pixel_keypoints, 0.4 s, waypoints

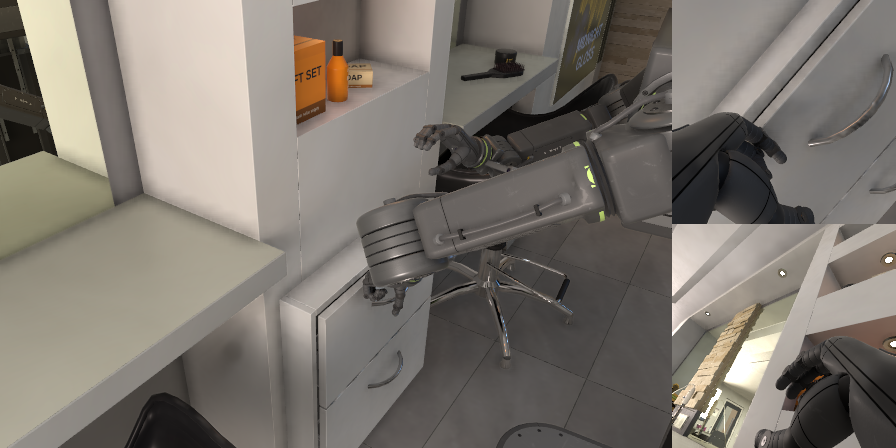R 169 -117 1032, -76 52 -40, -31 -82 -48, 37, tips 13 14 104, 17 64 105, 3 64 105, -10 64 102, -24 66 91. L 96 156 1132, -1 86 52, 70 37 -61, 29, tips 12 -13 105, 13 -71 105, 5 -38 64, -8 -34 56, -18 -33 50. Camera 1337, 0 -86 -51

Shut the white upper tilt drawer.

R637354499598423501589377498t500500500i500500500m500499500r500500500l500500500 L585536450591626450568606455t500501500i500502501m500501499r500500500l500500500
